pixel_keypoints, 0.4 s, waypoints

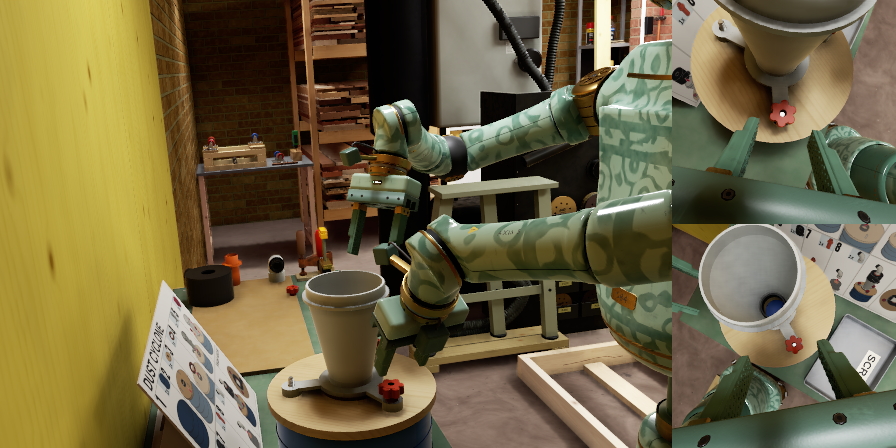R 59 42 1041, -20 97 -11, -78 -9 62, 66. L 90 185 876, -16 72 68, 92 -14 37, 51. Base. Camera 1436, -6 -97 -24

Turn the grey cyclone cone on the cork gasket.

R521406417544527444495522435 L587618500 B500500500
